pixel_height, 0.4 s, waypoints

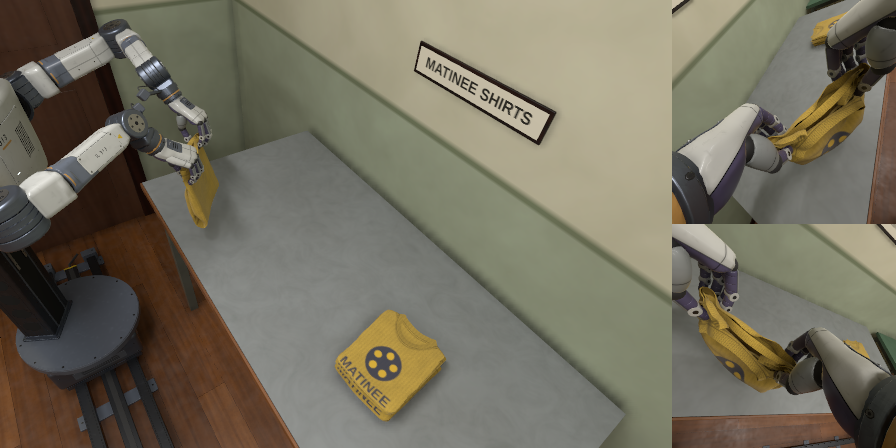R -357 751 906, -3 99 13, 96 0 28, 5, tips 17 38 124, 21 58 126, 4 58 125, -13 52 121, -28 54 109. L -372 750 1053, -2 99 -15, -99 1 14, 6, tips 15 -40 122, 21 -60 124, 4 -62 124, -13 -58 122, -28 -60 109. Base. Camera 1026, 6 71 70, 100 -8 0

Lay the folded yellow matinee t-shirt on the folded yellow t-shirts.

R187174275500493500495t499506498i500496499m500499500r500500500l500500500 L191143276500493501494t501495498i500505498m500500500r500500500 B500500500
